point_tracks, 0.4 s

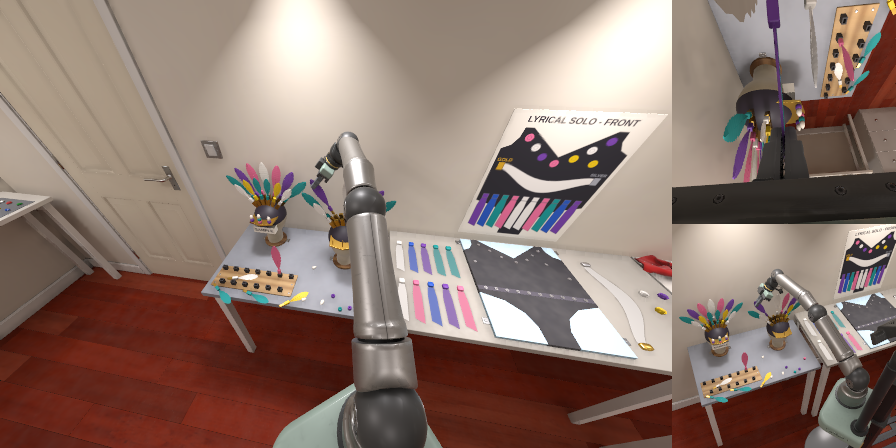R -89 -158 918, -58 56 59, -16 63 -76, 2. Base. Head -27 40. Camera 875, 0 -77 -64
0: (330.1, 163.4, 0.847)
1: (314.0, 183.0, 0.926)
2: (312.7, 185.7, 0.909)
base: (0.000, 0.000, 0.000)
head: (-0.472, 0.697)

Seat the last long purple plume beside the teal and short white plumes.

0: (332.0, 166.5, 0.854)
1: (315.8, 185.8, 0.932)
2: (314.7, 188.3, 0.917)
